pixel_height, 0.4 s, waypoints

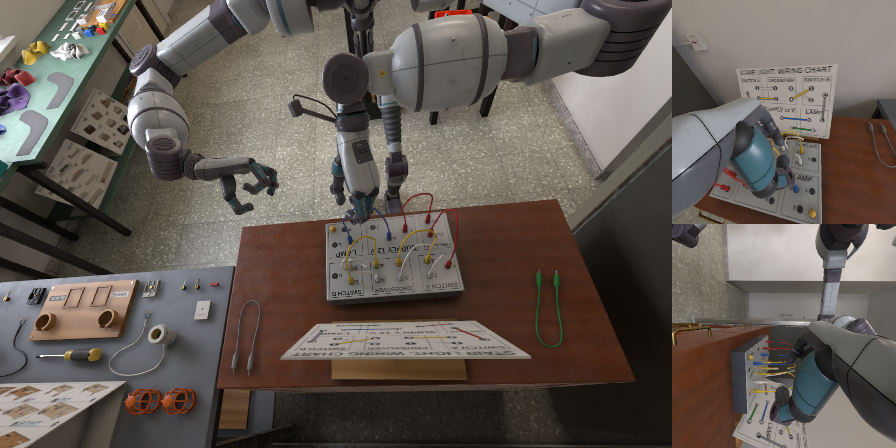R -286 618 430, 53 51 -68, 84 -19 51, 27, tips 24 25 133, 25 91 135, 8 54 93. L -68 559 351, -32 94 -15, -50 -3 87, 8, tips 24 -38 133, 26 -78 136, 9 -54 93. Base. Camera 799, -14 86 49, 99 16 0

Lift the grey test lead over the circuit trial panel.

R262202180500500500501t500500500i500500500m500500500 L301263198480545477501t500500500i500500500m500500500 B500500500
